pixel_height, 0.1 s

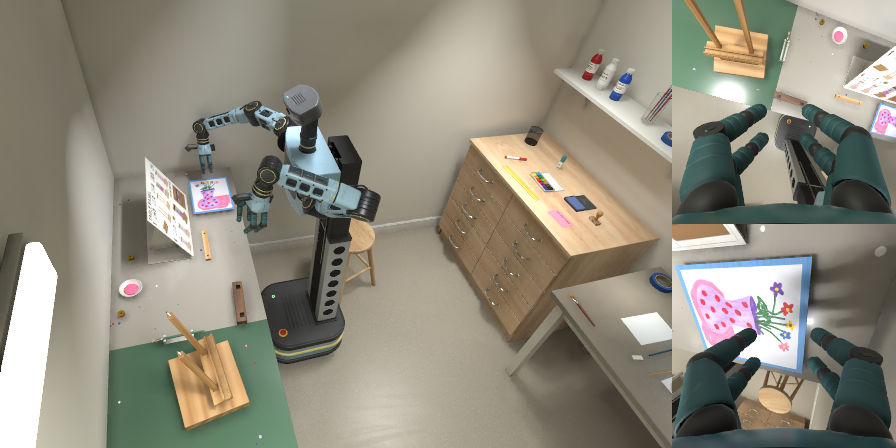R -495 1494 1832, 10 95 -29, -31 31 90, 55, tips 19 -36 131, 19 36 131, -19 36 131, -19 -36 131. L -161 1038 1015, -29 95 -9, -54 -9 84, 36, tips 19 26 131, 19 -26 131, -19 -26 131, -19 26 131. Base. Camera 1589, 8 70 71, 99 -12 0

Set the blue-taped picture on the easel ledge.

R206170077500500500499t500500500i500500500m500500500r500500500 L247223551500500500501t500500500i500499500m500500500
